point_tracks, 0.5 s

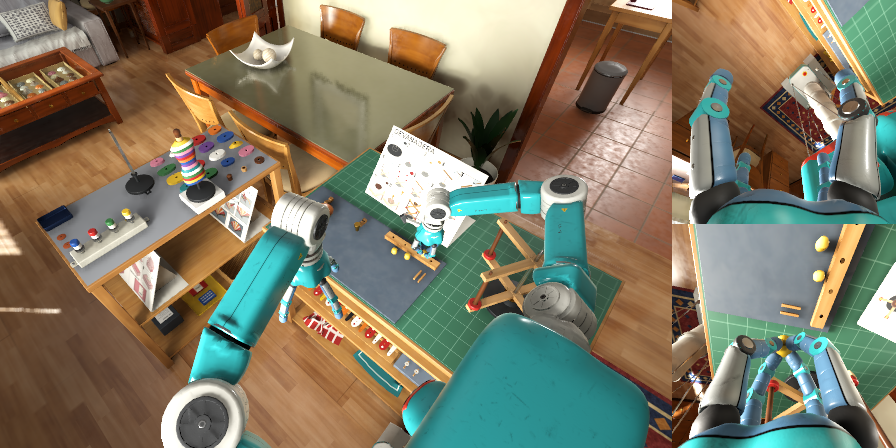R 280 84 1181, 1 64 76, 97 -19 15, 10, tips 0 -12 122, 12 0 123, 0 12 122, -12 0 123. L -50 132 735, 2 65 76, 66 -58 48, 126, tips 0 73 123, 73 0 123, 0 -73 123, -73 0 123. Base. Camera 1133, -2 -65 -76
0: (431.1, 225.4, 1.089)
1: (419.5, 250.8, 1.179)
2: (428.5, 248.9, 1.183)
3: (0.000, -0.012, 0.122)
4: (0.012, 0.000, 0.123)
5: (0.000, 0.012, 0.122)
6: (-0.012, 0.000, 0.123)
10: (304.8, 254.2, 0.644)
11: (334.3, 266.7, 0.770)
12: (282.3, 316.3, 0.700)
13: (0.000, 0.073, 0.123)
14: (0.073, 0.000, 0.123)
15: (0.000, -0.073, 0.123)
16: (-0.073, 0.000, 0.123)
base: (0.000, 0.000, 0.000)

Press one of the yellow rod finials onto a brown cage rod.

0: (480.5, 204.0, 1.052)
1: (466.2, 230.7, 1.145)
2: (473.0, 231.3, 1.143)
3: (0.000, 0.006, 0.110)
4: (-0.018, 0.000, 0.100)
5: (0.000, -0.017, 0.101)
6: (0.018, 0.000, 0.101)
10: (304.9, 254.2, 0.644)
11: (334.4, 266.7, 0.770)
12: (282.4, 316.3, 0.700)
